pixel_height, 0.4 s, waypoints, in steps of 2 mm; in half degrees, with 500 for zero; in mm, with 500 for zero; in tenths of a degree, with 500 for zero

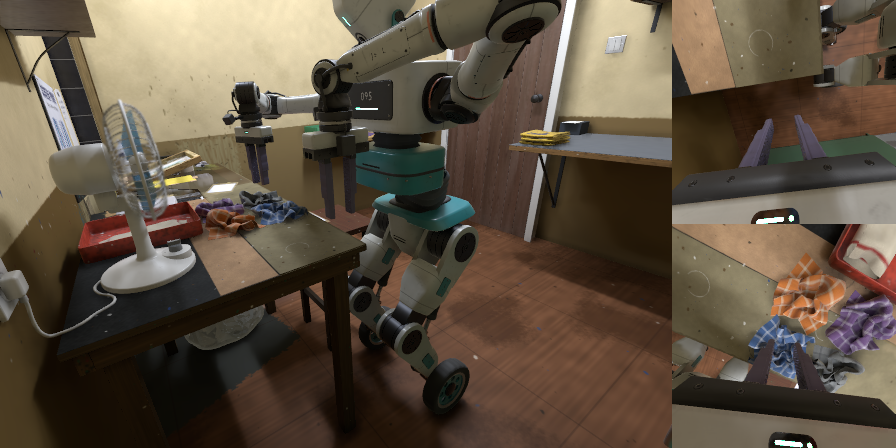R -257 243 1002, 0 100 0, -77 0 64, 35. L -4 233 647, 0 100 0, 84 0 54, 40. Base. Camera 1134, -2 38 93, 100 6 0

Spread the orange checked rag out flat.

R262190429500444500465 L339209451 B500500500
